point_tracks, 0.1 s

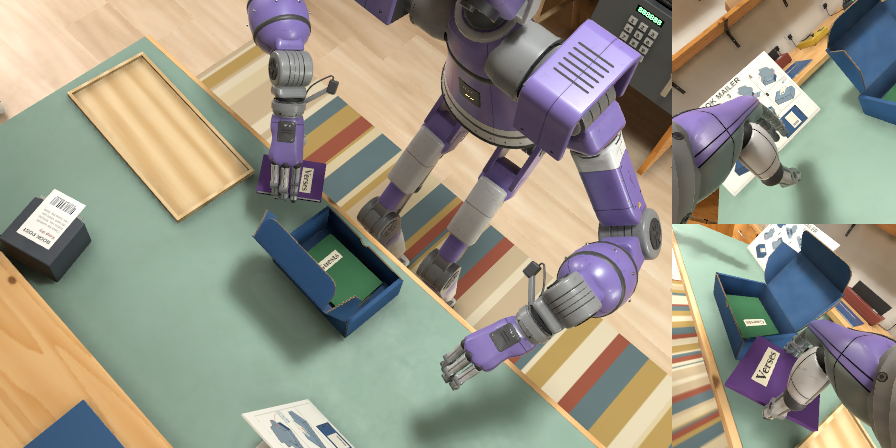R -85 -97 1584, -2 54 84, -10 84 -54, 84, tips 15 -2 125, 20 98 127, 4 97 125, -13 97 122. L 219 238 1336, -26 56 79, 87 -23 45, 52, tips 15 -13 124, 21 -80 125, 4 -80 125, -13 -81 121. Base. Camera 2167, 7 -49 -87
0: (291.4, 136.9, 1.483)
1: (296.2, 154.3, 1.612)
2: (289.6, 195.9, 1.556)
3: (0.015, -0.002, 0.125)
4: (0.020, 0.098, 0.127)
5: (0.004, 0.097, 0.125)
6: (-0.013, 0.097, 0.122)
10: (493.3, 331.6, 1.242)
11: (480.4, 356.8, 1.352)
12: (446.7, 369.8, 1.320)
13: (0.015, -0.013, 0.124)
14: (0.021, -0.080, 0.125)
15: (0.004, -0.080, 0.125)
16: (-0.013, -0.081, 0.121)
base: (0.000, 0.000, 0.000)

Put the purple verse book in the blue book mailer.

0: (304.0, 149.5, 1.466)
1: (310.4, 171.2, 1.590)
2: (297.4, 205.7, 1.541)
3: (0.015, 0.038, 0.122)
4: (0.020, 0.080, 0.129)
5: (0.004, 0.084, 0.125)
6: (-0.012, 0.093, 0.123)
10: (493.4, 331.6, 1.241)
11: (480.5, 356.7, 1.352)
12: (446.8, 369.8, 1.320)
14: (0.021, -0.081, 0.125)
